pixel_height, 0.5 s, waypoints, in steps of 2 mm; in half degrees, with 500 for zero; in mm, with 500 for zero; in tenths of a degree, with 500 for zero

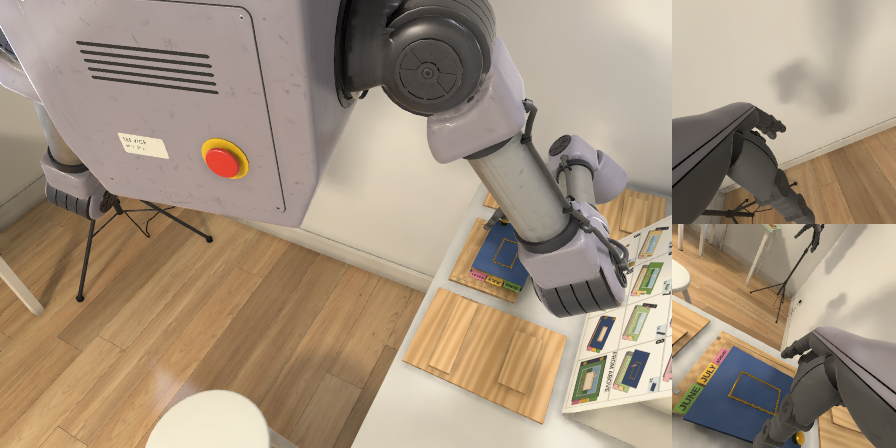R 331 797 709, 0 100 0, -78 0 62, 69, tips 15 -12 123, 26 102 126, 5 43 77, -11 40 66, -27 38 59. L -374 726 1042, 0 100 0, -29 0 -96, 96, tips 15 12 123, 26 -105 124, 5 -106 125, -16 -106 122, -40 -102 103. Base. Camera 1619, -4 73 69, 100 5 0

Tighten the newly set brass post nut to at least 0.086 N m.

R512234409500500500489t500510502i499492500m500501497r500500500l500500500 L200124446t500500500i500500500m500500500 B500500500
